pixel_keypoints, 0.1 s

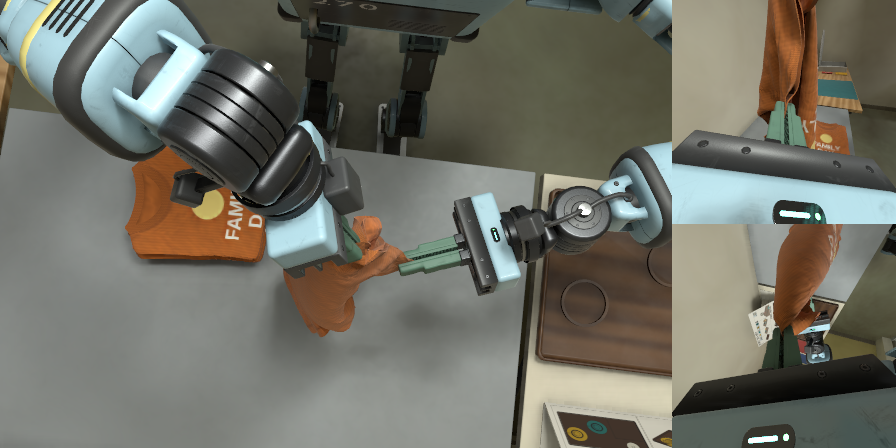R 10 20 603, 38 42 83, -12 -86 49, 3. L 87 47 799, -97 24 2, -22 -90 38, 3. Base. Camera 2002, 0 -11 -99

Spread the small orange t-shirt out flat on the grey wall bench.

R448439505507544505505518502 L671522490571546493575567495 B500500500
